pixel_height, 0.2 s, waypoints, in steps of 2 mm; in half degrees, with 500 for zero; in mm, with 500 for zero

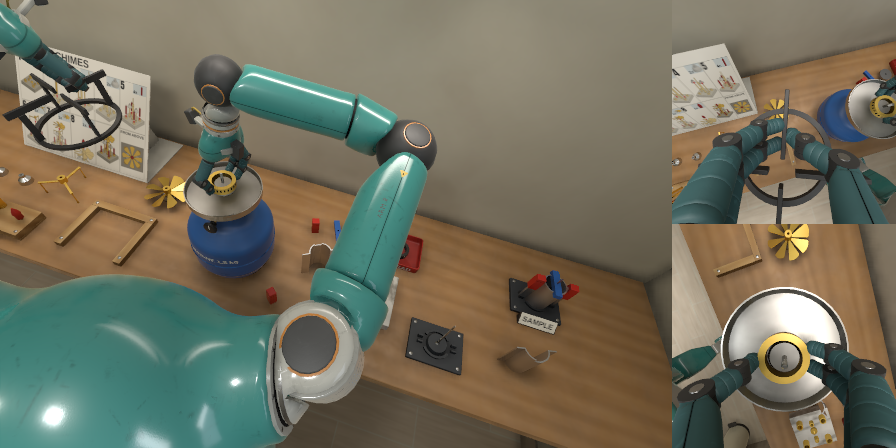R -176 514 496, -15 98 10, 54 0 84, 48, tips 0 -34 145, 12 32 147, -12 31 146. L -427 373 573, 26 89 39, 82 1 -57, 0, tips 0 8 145, 12 -7 146, -12 -7 146. Camera 1502, 9 79 61, 99 -11 0

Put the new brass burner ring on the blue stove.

R222179494500501500507t500496500i500504500m500504500 L075080565500500500500t500467478i500528483m500532478
